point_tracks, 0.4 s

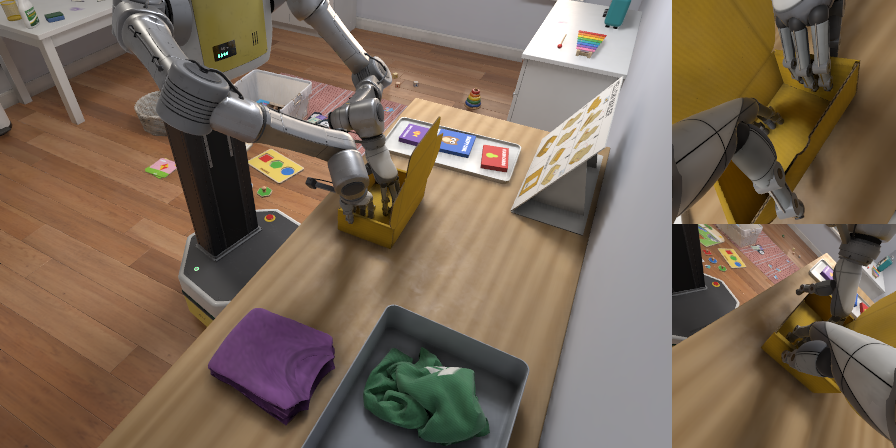R 35 14 1183, -7 85 53, 35 -47 81, 20, tips 25 82 121, 31 117 130, 6 119 139, -19 112 133. L 106 -80 1325, -13 60 79, -59 -69 42, 104, tips 8 19 128, 25 -116 133, 6 -116 131, -12 -113 131. Base. Camera 1633, 0 -73 -68
0: (353.2, 186.2, 1.120)
1: (346.2, 232.2, 1.167)
2: (351.4, 224.6, 1.199)
3: (0.025, 0.082, 0.121)
4: (0.031, 0.117, 0.130)
5: (0.006, 0.119, 0.139)
6: (-0.019, 0.112, 0.133)
10: (381.4, 165.0, 1.230)
11: (359.0, 180.4, 1.351)
12: (386.5, 209.3, 1.299)
13: (0.008, 0.019, 0.128)
14: (0.025, -0.116, 0.133)
15: (0.006, -0.116, 0.131)
16: (-0.012, -0.113, 0.131)
base: (0.000, 0.000, 0.000)

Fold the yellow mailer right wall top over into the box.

0: (354.7, 187.6, 1.122)
1: (348.6, 231.9, 1.176)
2: (351.2, 228.1, 1.192)
3: (0.028, 0.092, 0.113)
4: (0.029, 0.095, 0.133)
5: (0.006, 0.099, 0.142)
6: (-0.017, 0.092, 0.136)
10: (382.8, 169.6, 1.238)
11: (359.0, 182.1, 1.358)
12: (385.9, 212.4, 1.313)
13: (0.007, 0.018, 0.128)
14: (0.024, -0.117, 0.133)
15: (0.006, -0.118, 0.133)
16: (-0.011, -0.113, 0.131)
